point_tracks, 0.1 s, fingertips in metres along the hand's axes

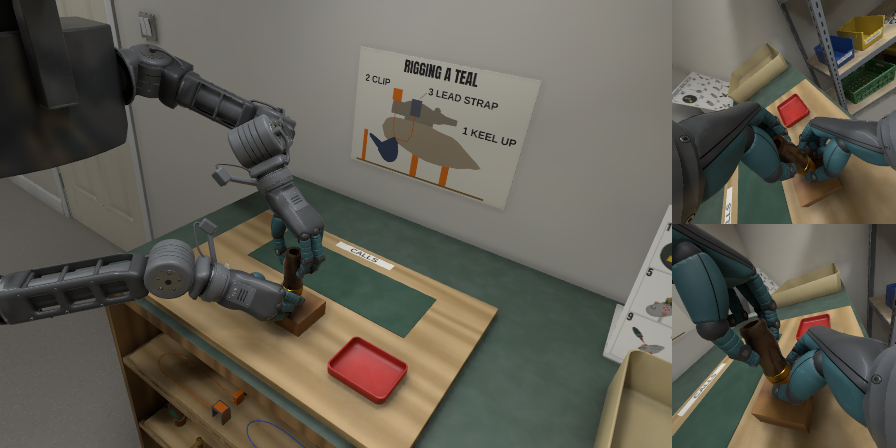R -85 130 831, 44 19 88, 81 35 -48, 13, tips 15 28 124, 15 68 125, 6 43 71, -10 40 64. L -74 71 800, -7 85 52, -80 -36 48, 29, tips 15 -24 124, 24 -68 125, 6 -68 125, -10 -40 64. Camera 614, 7 -86 -51
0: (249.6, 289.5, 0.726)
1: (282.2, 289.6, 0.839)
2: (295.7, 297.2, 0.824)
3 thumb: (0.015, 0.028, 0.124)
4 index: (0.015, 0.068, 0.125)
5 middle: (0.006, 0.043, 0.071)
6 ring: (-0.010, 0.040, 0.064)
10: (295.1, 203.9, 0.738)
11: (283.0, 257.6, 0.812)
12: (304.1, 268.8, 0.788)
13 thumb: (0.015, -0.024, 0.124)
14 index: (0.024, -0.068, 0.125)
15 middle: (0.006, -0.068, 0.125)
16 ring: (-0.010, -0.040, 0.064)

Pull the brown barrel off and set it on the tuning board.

0: (249.2, 292.2, 0.728)
1: (284.3, 293.5, 0.839)
2: (292.5, 298.1, 0.829)
3 thumb: (0.019, 0.061, 0.111)
4 index: (0.021, 0.036, 0.112)
5 middle: (0.006, 0.043, 0.068)
6 ring: (-0.010, 0.040, 0.061)
10: (295.2, 200.5, 0.734)
11: (286.4, 256.5, 0.804)
12: (300.9, 264.1, 0.788)
13 thumb: (0.019, -0.055, 0.113)
14 index: (0.022, -0.052, 0.120)
15 middle: (0.005, -0.053, 0.119)
16 ring: (-0.010, -0.040, 0.061)
